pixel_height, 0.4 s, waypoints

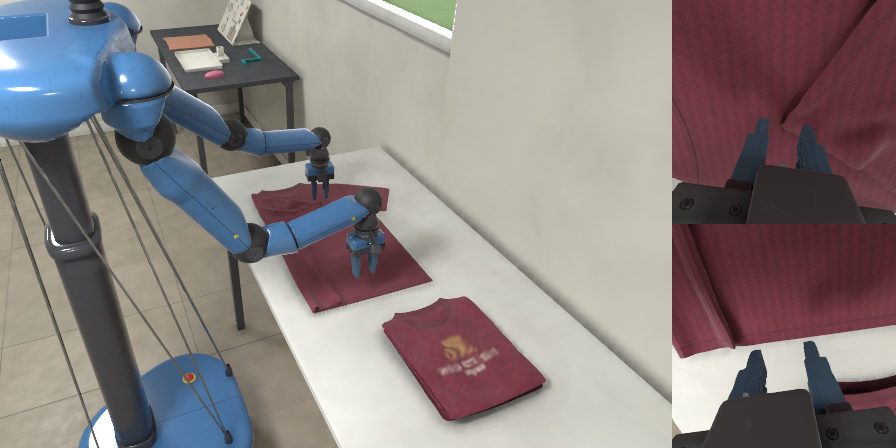R 93 953 1171, 0 100 0, 91 0 41, 39. L -43 1007 1658, 0 100 0, -97 0 -24, 30. Base. Camera 1050, 1 56 83, 100 -2 0

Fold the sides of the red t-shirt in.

R363268097500500500500 L322181099500500500500 B500500500
